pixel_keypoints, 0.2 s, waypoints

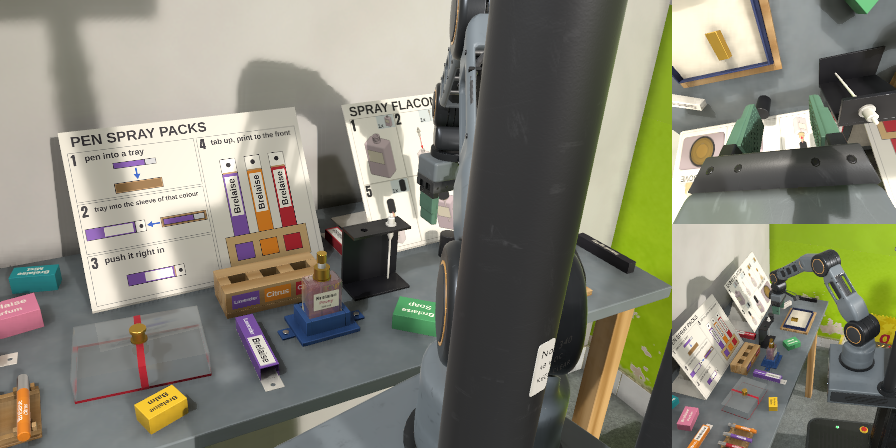R 191 -23 1070, -2 89 45, -91 17 -38, 58. Base. Camera 586, 1 -90 -44

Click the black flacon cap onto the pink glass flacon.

R617409593628492587594502590 B500500500
